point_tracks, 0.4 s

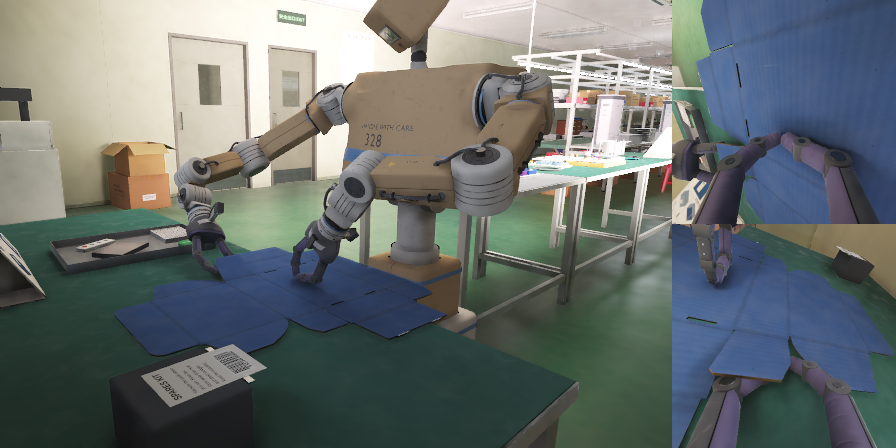R -263 102 1060, 40 71 -58, -74 -12 -66, 4, tips 0 -10 146, 0 10 147. L -79 110 1030, -45 66 60, 50 74 -44, 0, tips 0 5 143, 0 -10 147. Base. Camera 1159, 1 -97 -23
0: (204.2, 230.2, 1.130)
1: (221.8, 268.9, 1.068)
2: (212.2, 268.3, 1.052)
3: (0.000, -0.010, 0.146)
4: (0.000, 0.010, 0.147)
10: (323.0, 238.0, 0.958)
11: (300.9, 277.2, 1.025)
12: (296.6, 269.9, 1.034)
13: (0.000, 0.005, 0.143)
14: (0.000, -0.010, 0.147)
base: (0.000, 0.000, 0.000)

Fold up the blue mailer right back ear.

0: (212.7, 215.1, 1.111)
1: (229.6, 257.4, 1.058)
2: (219.5, 256.6, 1.041)
3: (0.000, -0.012, 0.147)
10: (323.0, 239.3, 0.959)
11: (302.1, 280.5, 1.024)
12: (295.5, 269.3, 1.038)
13: (0.000, 0.018, 0.148)
14: (0.000, -0.011, 0.147)
